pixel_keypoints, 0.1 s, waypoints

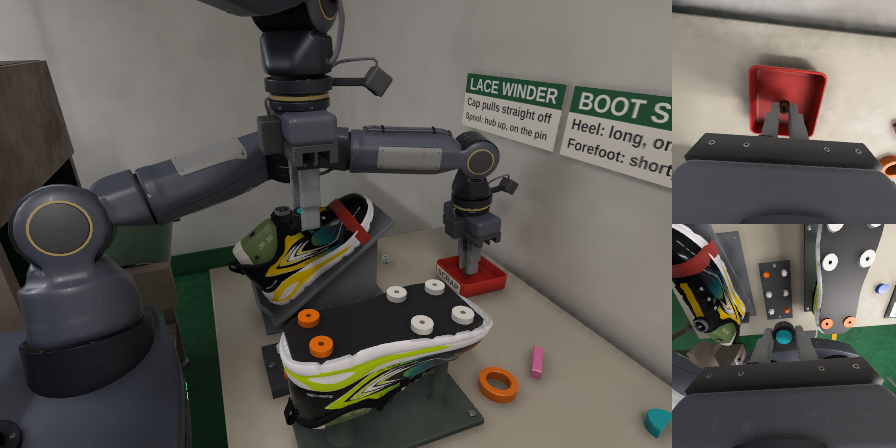R -36 -15 472, 2 90 43, 33 40 -86, 31. L 259 80 774, 12 88 46, 33 40 -86, 13. Base. Camera 1247, -2 -90 -43

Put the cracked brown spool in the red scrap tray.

R463326501468476474472486530 L633486507638576499623559513 B500500500
